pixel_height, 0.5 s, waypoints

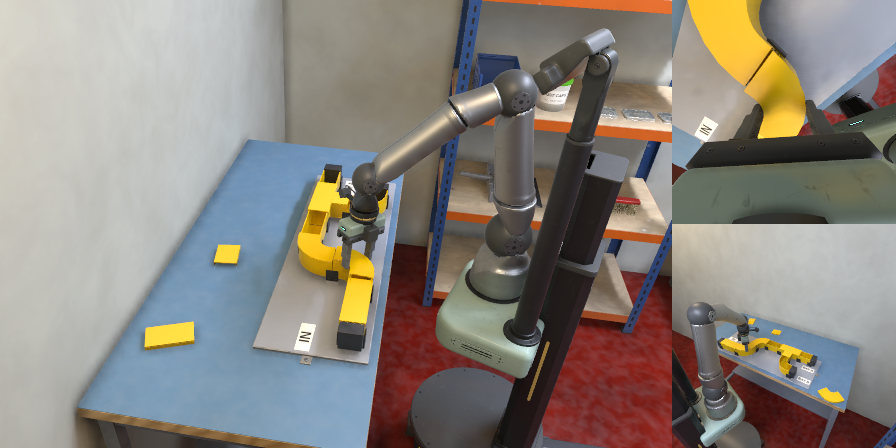R 79 899 1129, -7 100 -6, 80 9 59, 61. Base. Camera 980, 2 58 82, 100 -3 0

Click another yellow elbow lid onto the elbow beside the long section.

R355260076506500493490 B500500500
